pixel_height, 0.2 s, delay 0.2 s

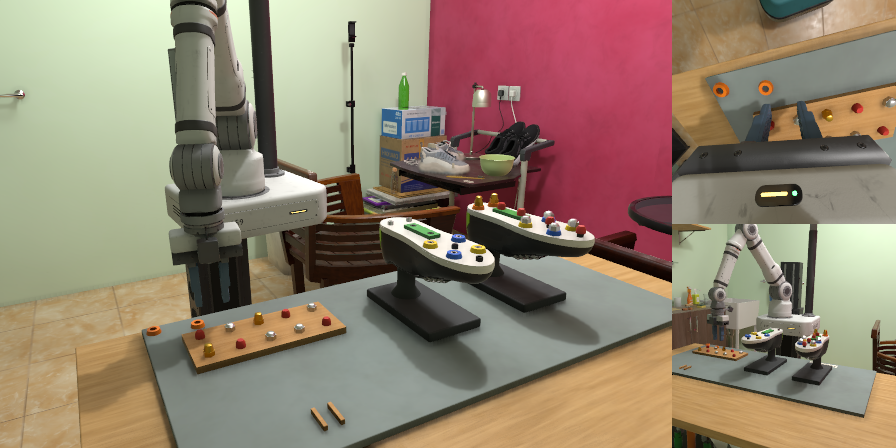R -218 374 794, 1 100 1, 94 -1 33, 34. Base. Camera 445, -1 30 95, 100 2 0

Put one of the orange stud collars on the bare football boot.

R195303054500504501500 B500500500
